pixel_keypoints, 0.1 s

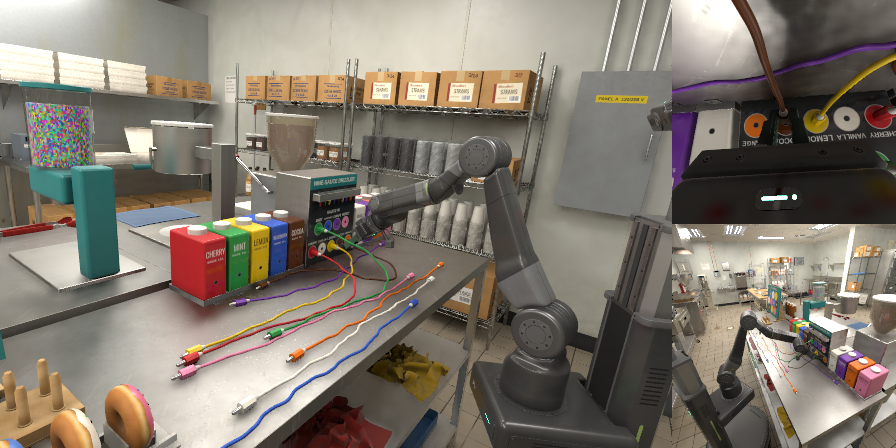R 49 73 1412, -62 54 57, -59 16 -79, 16. Base. Camera 471, 7 -97 -25

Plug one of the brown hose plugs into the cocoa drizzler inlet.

R532500506511526501508527510 B500500500
